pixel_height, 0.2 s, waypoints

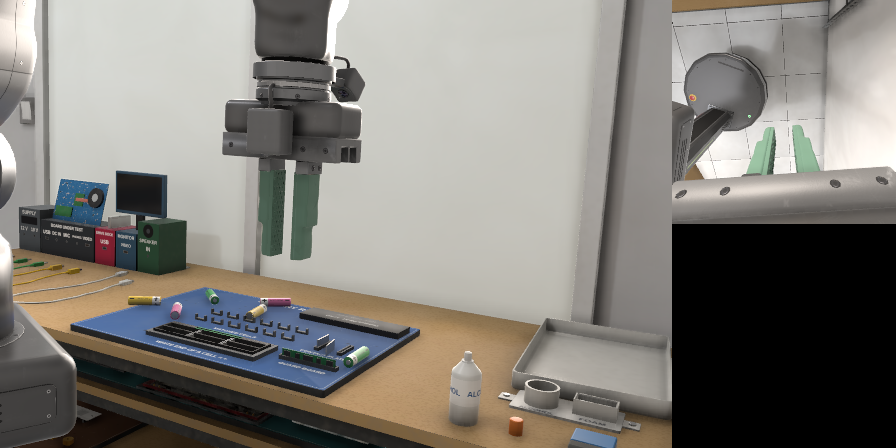R -38 96 564, -1 100 -1, 89 0 -46, 19. Base. Camera 368, 1 14 99, 100 -5 0

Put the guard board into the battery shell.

R294277216501452500500 B500500500
